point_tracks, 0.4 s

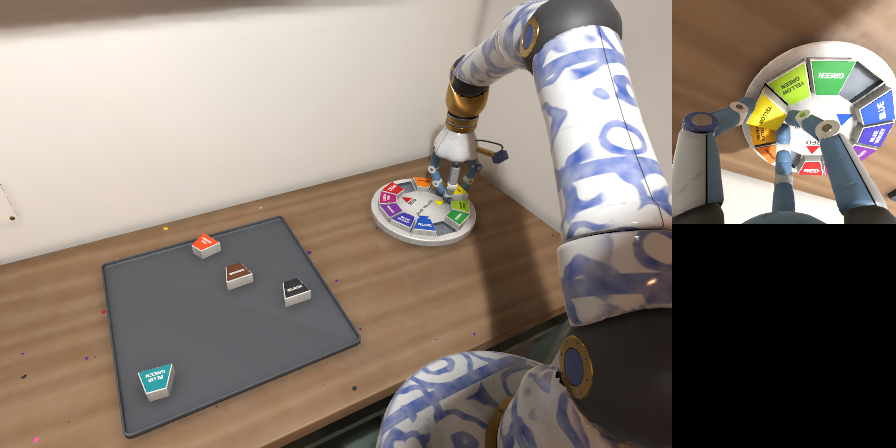R 240 -74 955, -1 77 63, -93 23 -30, 28, tips 0 -45 148, 9 5 148, -10 4 148. Base. Camera 1385, 3 -78 -63
0: (456.7, 139.1, 0.879)
1: (455.9, 186.5, 0.962)
2: (437.0, 191.2, 0.948)
3: (0.000, -0.045, 0.148)
4: (0.009, 0.005, 0.148)
5: (-0.010, 0.004, 0.148)
base: (0.000, 0.000, 0.000)

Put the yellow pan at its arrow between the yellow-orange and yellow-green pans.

0: (455.5, 143.8, 0.886)
1: (451.9, 191.1, 0.967)
2: (439.0, 194.3, 0.958)
3: (0.000, -0.035, 0.147)
4: (0.005, -0.003, 0.145)
5: (-0.005, -0.003, 0.145)
